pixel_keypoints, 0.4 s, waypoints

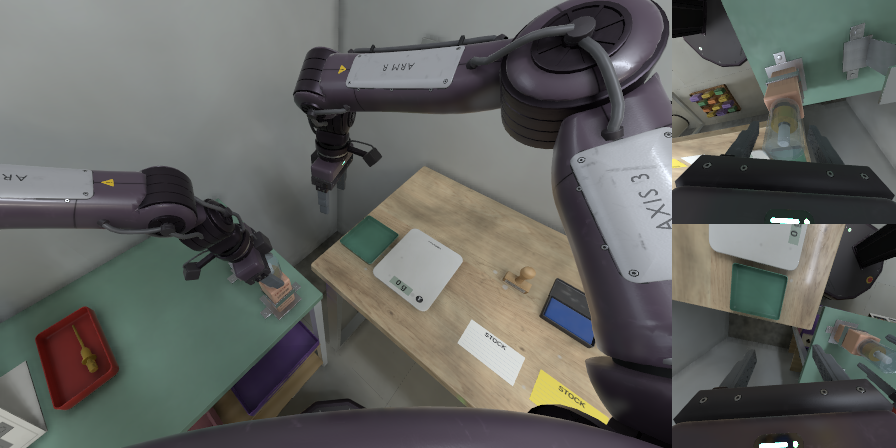R -7 -67 621, -1 64 77, -43 70 -58, 80. L -143 101 584, 31 48 82, -45 -69 57, 69. Base. Camera 647, 0 -64 -77

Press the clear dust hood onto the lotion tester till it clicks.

R496394499505438499487478499 L379510363413521403428584370 B500500500
